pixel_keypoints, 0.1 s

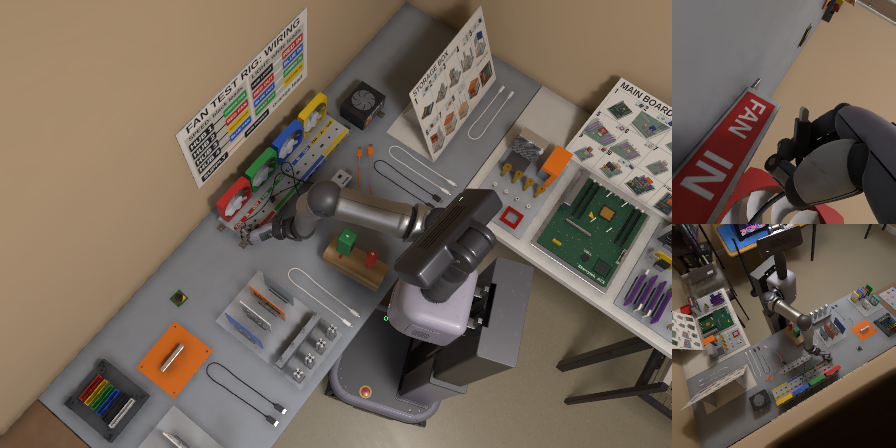R -282 8 1696, -72 -42 56, -66 65 -37, 0, tips 22 48 83, 17 38 91, 5 38 52, -9 37 46. Base. Camera 2443, 5 -36 -93

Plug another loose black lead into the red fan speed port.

R434528503410499502405506502t497509493i506480478m500500500r500500500 B500500500
